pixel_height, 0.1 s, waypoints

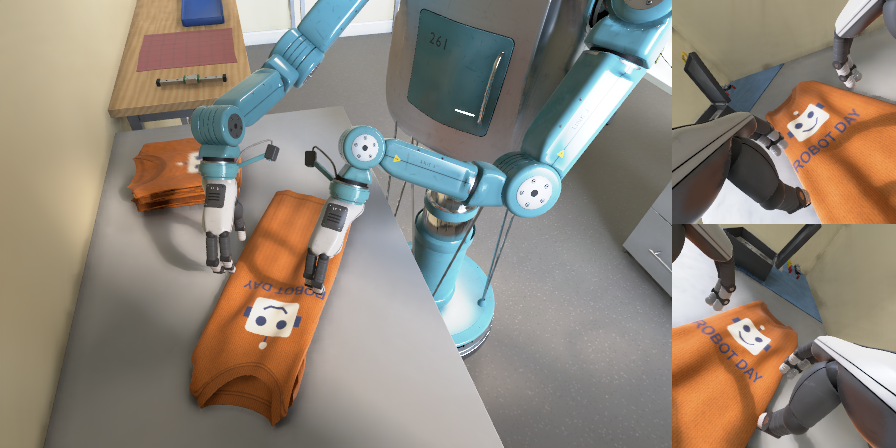R -183 584 501, 7 100 -1, -16 0 -99, 62, tips 15 8 124, 21 85 125, 4 85 125. L -21 584 461, -7 100 2, 32 0 95, 62, tips 15 -8 125, 21 -85 125, 4 -85 126. Base. Camera 652, 0 72 70, 100 0 0

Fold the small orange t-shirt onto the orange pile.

R234250068500500500501t500500500i500500500m500500500 L322268068500501500501t500500500i500500500m500500500 B500500500
